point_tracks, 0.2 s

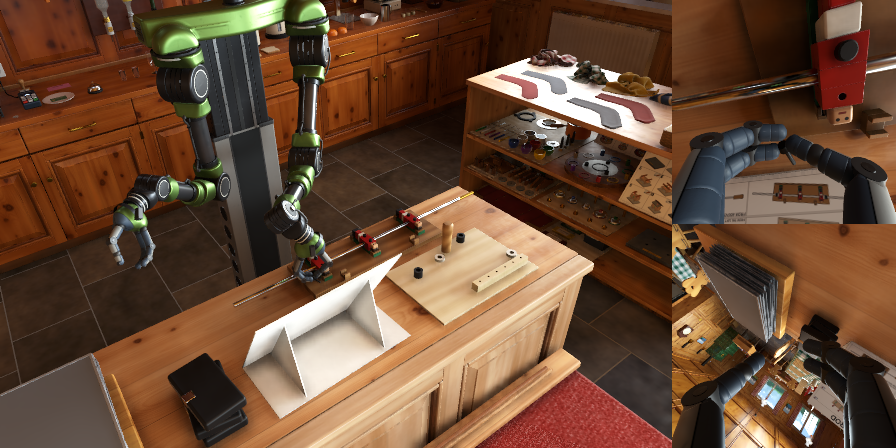R -526 94 1342, 14 94 -32, 59 18 79, 41, tips 0 -30 145, 12 29 147, -12 29 147. L -69 165 1576, 7 89 46, 95 -19 23, 2, tips 0 10 129, 12 -6 129, -12 -11 131. Base. Camera 1967, -6 -81 -58
0: (129.2, 216.1, 1.380)
1: (119.0, 258.3, 1.318)
2: (140.5, 261.3, 1.366)
3: (0.000, -0.030, 0.145)
4: (0.012, 0.029, 0.147)
5: (-0.012, 0.029, 0.147)
10: (308.4, 243.3, 1.521)
11: (315.6, 277.1, 1.579)
12: (308.7, 278.7, 1.574)
13: (0.000, 0.010, 0.129)
14: (0.012, -0.006, 0.129)
15: (-0.012, -0.011, 0.131)
base: (0.000, 0.000, 0.000)

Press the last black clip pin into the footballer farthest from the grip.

0: (129.3, 215.9, 1.381)
1: (119.0, 258.1, 1.318)
2: (140.5, 261.1, 1.366)
3: (0.000, -0.030, 0.146)
4: (0.012, 0.028, 0.147)
5: (-0.012, 0.028, 0.147)
10: (302.4, 230.4, 1.555)
11: (309.4, 269.4, 1.572)
12: (303.1, 270.4, 1.566)
13: (0.000, 0.008, 0.127)
15: (-0.012, -0.007, 0.129)
